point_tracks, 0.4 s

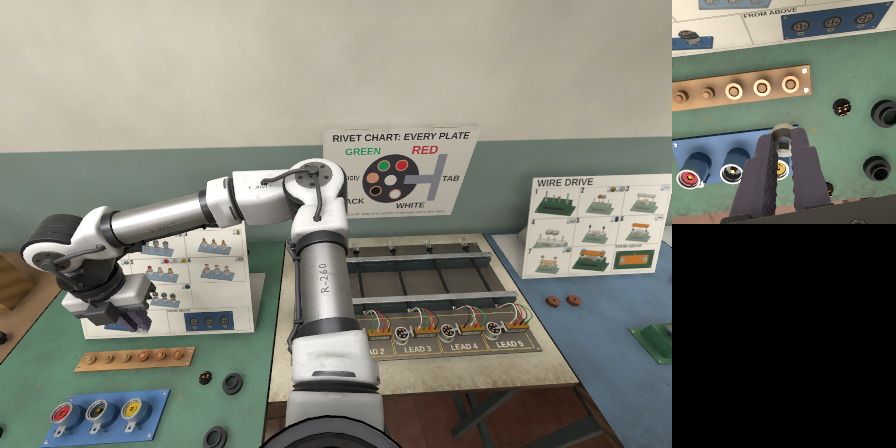R -383 194 533, 0 75 67, 99 -10 12, 12. Base. Camera 677, 0 -75 -66
0: (103.3, 286.1, 0.453)
1: (129.1, 324.0, 0.531)
2: (146.8, 321.6, 0.535)
base: (0.000, 0.000, 0.000)

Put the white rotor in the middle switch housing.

0: (61.6, 341.2, 0.441)
1: (94.6, 372.7, 0.518)
2: (111.1, 368.1, 0.524)
